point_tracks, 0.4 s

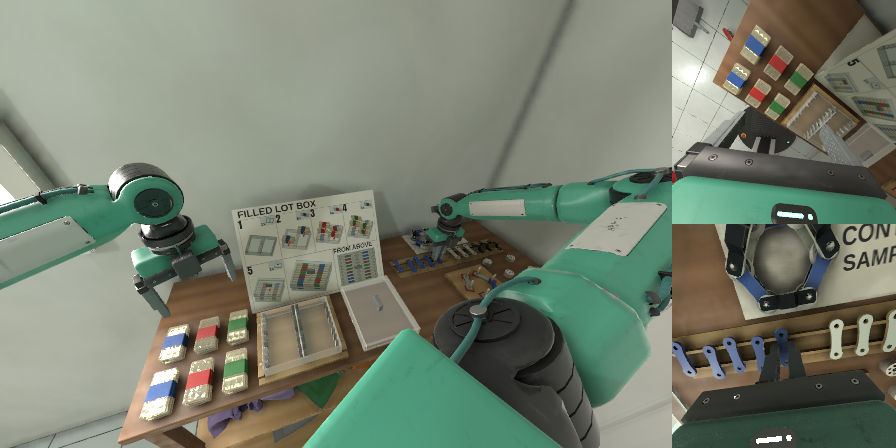R 367 115 811, 0 81 58, 95 -17 25, 12. L -260 128 430, 0 82 58, 73 -40 56, 110. Base. Camera 588, 0 -81 -58
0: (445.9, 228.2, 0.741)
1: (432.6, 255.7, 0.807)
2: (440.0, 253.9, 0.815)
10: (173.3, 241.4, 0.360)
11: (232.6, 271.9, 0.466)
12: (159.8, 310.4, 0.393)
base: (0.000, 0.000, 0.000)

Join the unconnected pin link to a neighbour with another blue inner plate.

0: (455.2, 219.9, 0.700)
1: (442.0, 249.4, 0.767)
2: (446.6, 248.0, 0.773)
10: (173.4, 241.4, 0.360)
11: (232.8, 271.9, 0.466)
12: (160.0, 310.3, 0.393)
